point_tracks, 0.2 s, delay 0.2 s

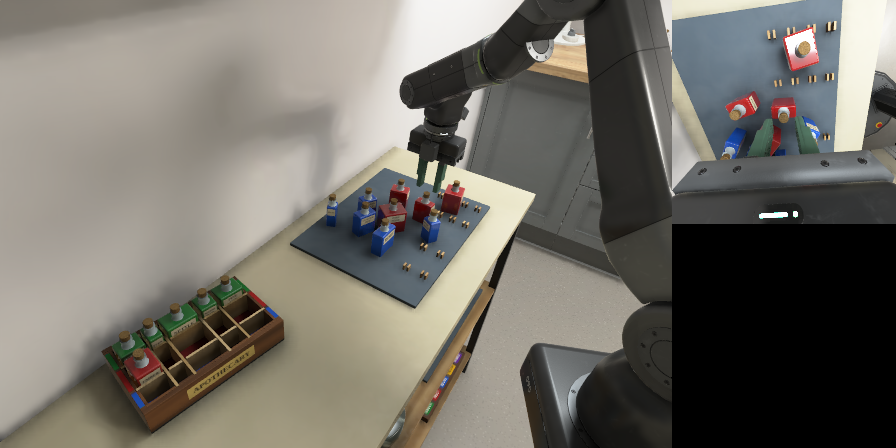R 209 -91 993, -4 79 61, 80 39 -45, 30. Base. Camera 638, 4 -79 -61
0: (437.6, 133.5, 0.920)
1: (418.1, 178.6, 1.004)
2: (437.9, 186.2, 0.982)
base: (0.000, 0.000, 0.000)

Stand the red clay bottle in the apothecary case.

0: (437.2, 135.9, 0.923)
1: (417.9, 180.6, 1.008)
2: (437.5, 188.4, 0.985)
